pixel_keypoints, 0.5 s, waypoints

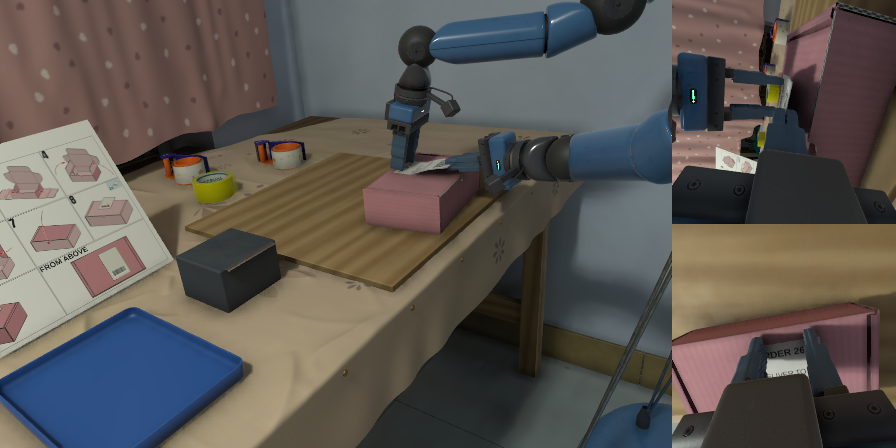R 137 -132 1076, -7 86 50, 51 -40 76, 40. L 229 -118 1014, -68 -5 73, 24 93 29, 0. Base. Camera 434, -11 -91 -41

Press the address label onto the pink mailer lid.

R573319501558413499572397503 L676404497620420499617395495 B500500500
